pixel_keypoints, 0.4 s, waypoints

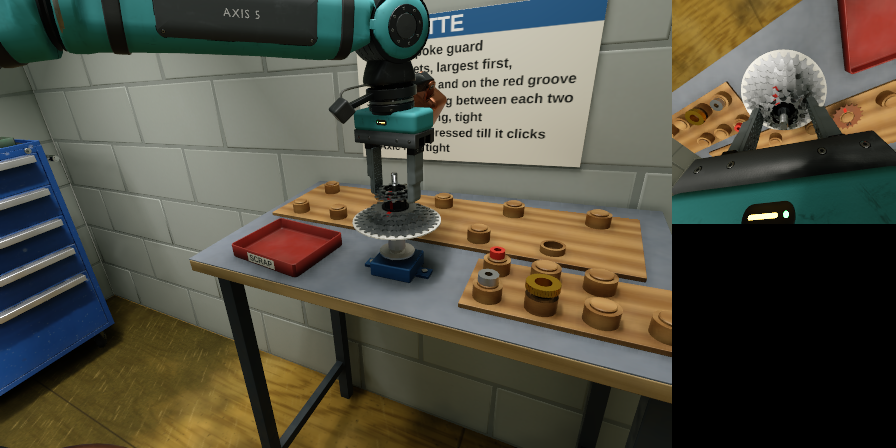R 91 -54 601, 10 91 41, -70 -23 68, 61. Base. Camera 351, -10 -91 -41

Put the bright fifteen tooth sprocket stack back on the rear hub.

R554333502576456508540445497 B500500500
